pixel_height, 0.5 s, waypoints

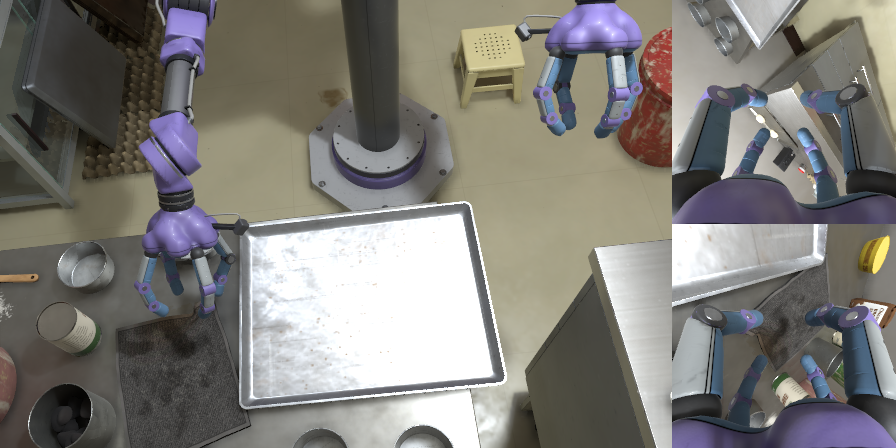R -368 998 397, -5 78 -63, -75 -45 -49, 86, tips 0 -53 179, 53 0 179, 0 53 179, -54 0 179. L 321 810 595, -4 71 -71, -24 68 69, 70, tips 0 44 179, 44 0 179, 0 -45 179, -45 0 179. Camera 1094, -9 88 47, 99 10 0

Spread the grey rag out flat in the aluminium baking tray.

R189319058506435501501t500500500i500500500m500500500r500499500 L584122285500500500499t500500500i500500500m500500500r500500500
